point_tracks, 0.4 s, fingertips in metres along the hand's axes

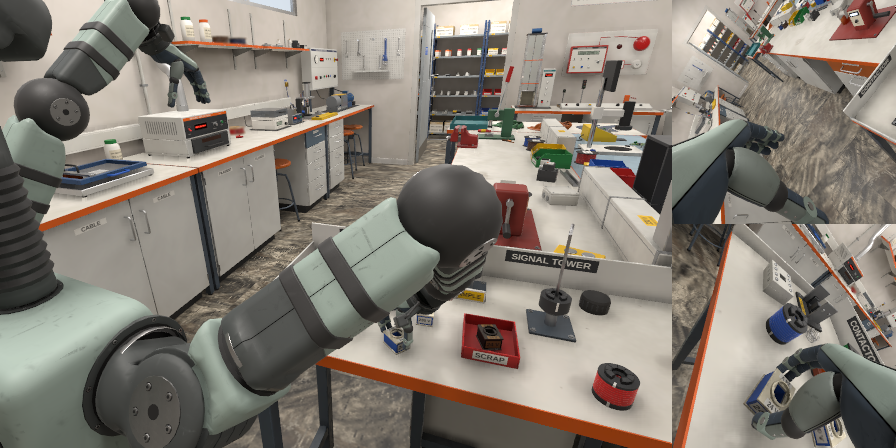R 119 220 744, 2 92 39, -49 -33 81, 49, tips 13 9 104, 20 70 105, 5 70 105, -8 34 55. L -320 -269 820, 3 92 38, -43 36 -83, 81, tips 13 10 103, 18 -89 104, 3 -89 105, -11 -90 102. Base. Camera 521, -3 -92 -39
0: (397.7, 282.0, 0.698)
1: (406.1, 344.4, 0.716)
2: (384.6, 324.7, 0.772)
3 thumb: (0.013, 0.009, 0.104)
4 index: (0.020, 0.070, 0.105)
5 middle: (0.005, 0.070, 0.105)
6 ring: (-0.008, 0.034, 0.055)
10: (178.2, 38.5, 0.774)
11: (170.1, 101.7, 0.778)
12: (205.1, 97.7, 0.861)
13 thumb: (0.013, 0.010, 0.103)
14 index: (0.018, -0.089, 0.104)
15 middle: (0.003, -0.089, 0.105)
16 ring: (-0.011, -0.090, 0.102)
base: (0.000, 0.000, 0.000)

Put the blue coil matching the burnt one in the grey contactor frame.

0: (397.6, 284.8, 0.700)
1: (402.3, 343.2, 0.728)
2: (388.1, 330.1, 0.765)
3 thumb: (0.013, 0.024, 0.103)
4 index: (0.019, 0.062, 0.105)
5 middle: (0.005, 0.062, 0.104)
6 ring: (-0.008, 0.034, 0.054)
10: (177.6, 38.3, 0.773)
11: (169.6, 101.5, 0.777)
12: (204.6, 97.5, 0.860)
